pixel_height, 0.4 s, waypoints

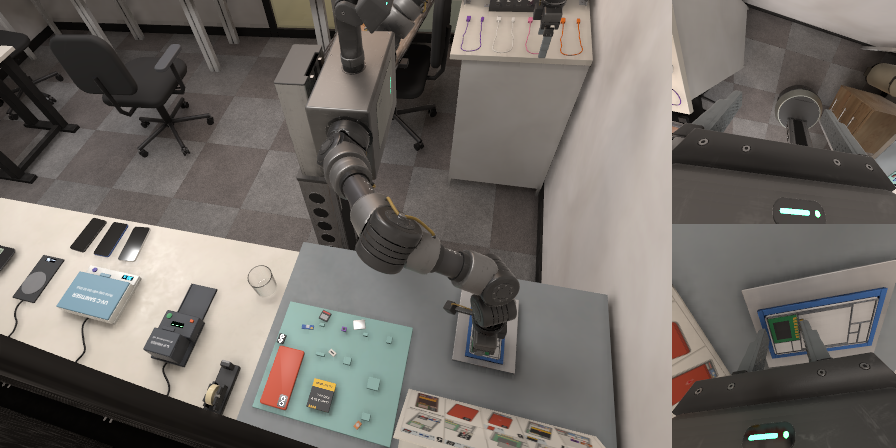R 209 1076 366, 0 100 0, 23 0 97, 45. L 519 827 1195, 0 100 0, -25 0 -97, 110. Base. Camera 1128, -11 81 57, 99 14 0

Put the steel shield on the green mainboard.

R450333067500453500496 L541041302 B500500500
